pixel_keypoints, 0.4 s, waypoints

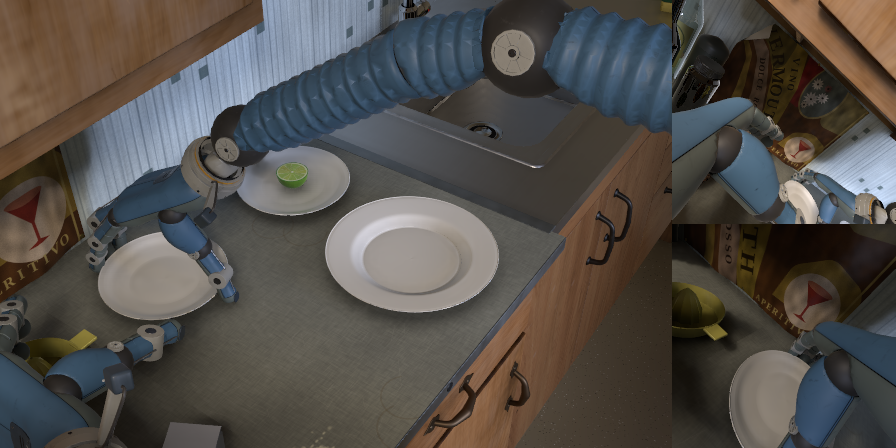R -269 82 1346, -1 78 63, -94 -23 27, 154, tips 27 -39 185, 37 184 189, 7 183 191, -22 179 187. L -277 114 975, 19 -37 91, 98 8 -17, 154, tips 26 17 196, 37 -167 199, 7 -168 200, -22 -169 194. Camera 939, -3 -76 -65

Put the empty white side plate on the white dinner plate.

R317489502377599502280560502t499508502i500491504m500495502r500496502 L200736501326663501183639501
